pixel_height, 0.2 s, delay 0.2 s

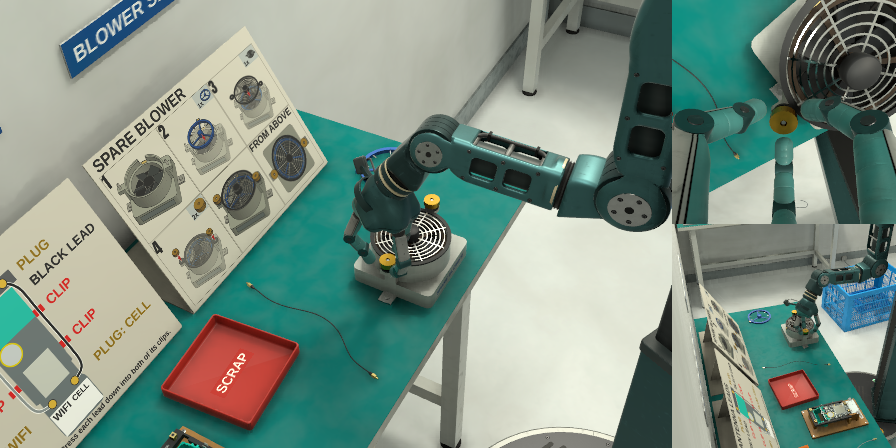R 14 982 914, -1 100 0, 99 1 -13, 37, tips 0 -27 152, 23 13 152, -24 14 152. Camera 1076, -5 70 71, 100 7 0

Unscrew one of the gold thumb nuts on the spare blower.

R386257092500511500500t500499500i500500500m500500500
